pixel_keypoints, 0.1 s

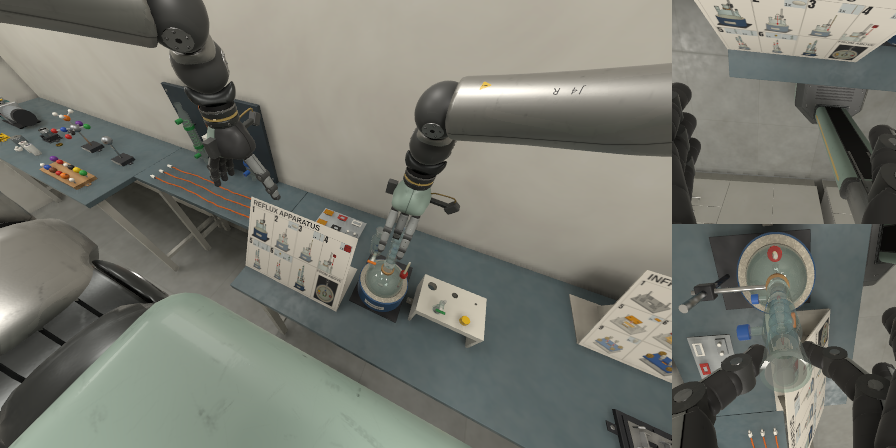R 163 11 572, -4 67 74, -44 66 -61, 20, tips 0 -20 144, 23 77 145, 0 18 147, -23 77 145. L -204 -93 518, 0 64 77, 90 33 -28, 126, tips 0 76 145, 23 -74 147, 0 -74 147, -23 -74 147. Base. Camera 829, 0 -64 -77

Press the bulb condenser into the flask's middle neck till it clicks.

R576452502564498501560514501t500499499i500500500m500500499 L393366501 B500500500
